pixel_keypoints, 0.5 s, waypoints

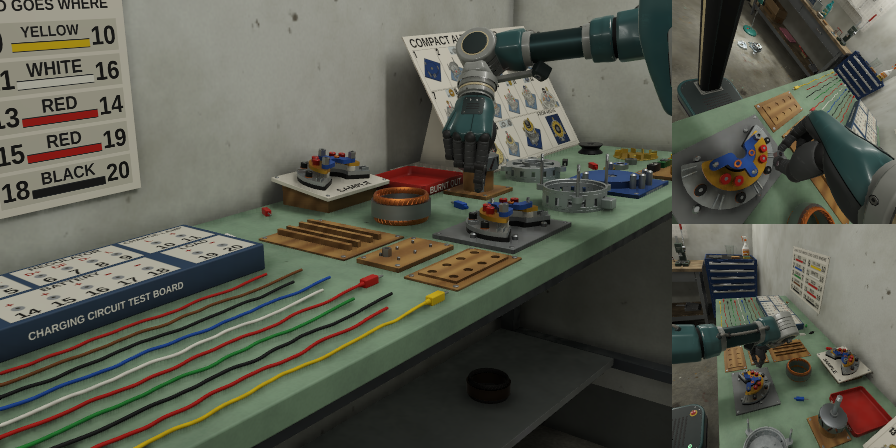R 230 -67 1292, 3 97 26, -31 25 -92, 2, tips 15 34 124, 16 57 126, 7 45 63, -10 43 56, -22 42 51. Base. Camera 368, -4 -96 -27

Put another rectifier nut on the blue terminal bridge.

R655331520653438518655442522t501511496i502488496m500500500r500500500l500500500 B500500500
